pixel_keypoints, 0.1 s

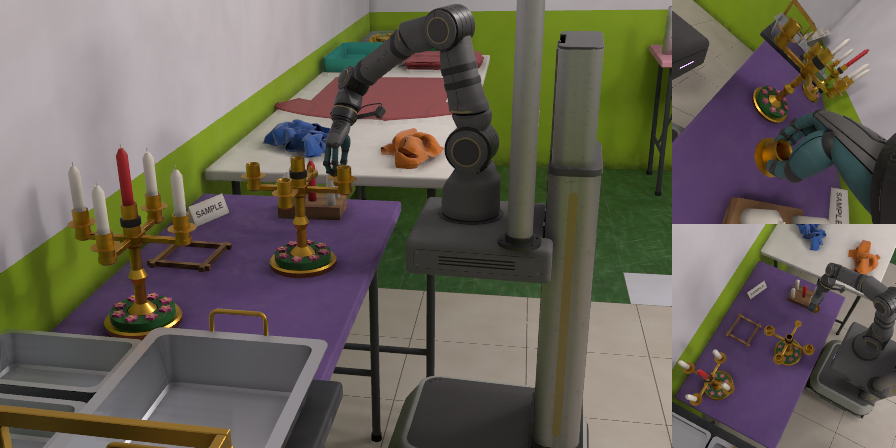R 7 -130 1975, 4 93 36, -52 33 -79, 22, tips 13 23 104, 21 58 105, 6 58 105. Camera 1460, -4 -93 -36

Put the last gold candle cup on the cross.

R490321471495395469489399475t501516495i499491497m500491497
